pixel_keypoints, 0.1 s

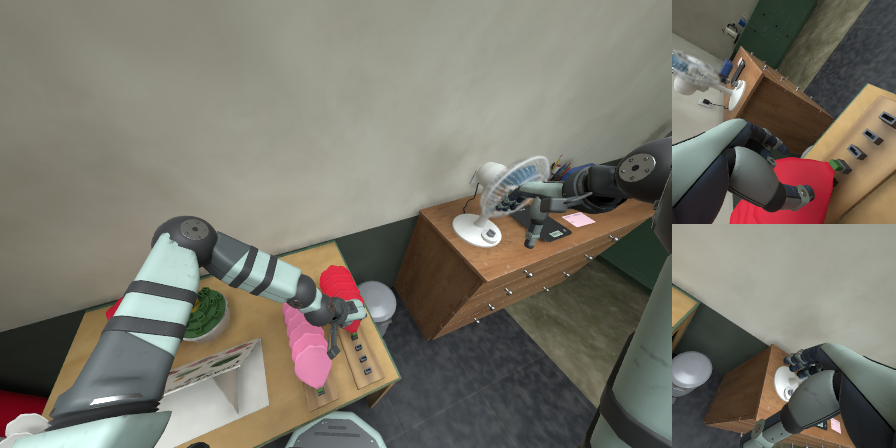R 345 -1 432, 0 71 71, 3 -71 71, 81, tips 13 -10 103, 18 89 104, 3 90 105, -11 90 102. L 48 286 655, -5 64 77, -92 27 -29, 29, tips 13 -11 105, 12 -68 105, 6 -37 62, -8 -34 55. Base. Camera 826, 0 -71 -71

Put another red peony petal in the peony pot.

R720416499 L524623509514648512526641505t500499500i500500500m499501499r500500500 B500500500
